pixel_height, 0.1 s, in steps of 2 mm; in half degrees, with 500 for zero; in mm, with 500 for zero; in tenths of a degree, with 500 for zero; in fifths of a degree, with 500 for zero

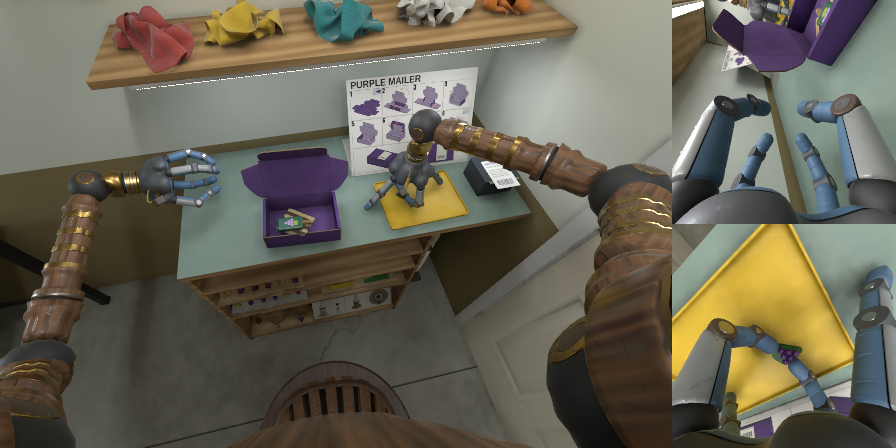R 225 780 610, 0 100 0, -39 0 92, 28, tips 0 -24 161, 133 0 168, 0 23 161, -136 0 165. L -360 656 586, 86 32 41, 24 46 -85, 58, tips 0 39 179, 39 0 179, 0 -38 179, -39 0 179. Base. Head -7 57. Camera 1645, 0 84 54, 100 0 0

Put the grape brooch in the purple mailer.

R403196431499500501503t500499500i502500500m500502500r501500501 L211175494500500500501t500500500i500500500m500500500r500500500 B500500500
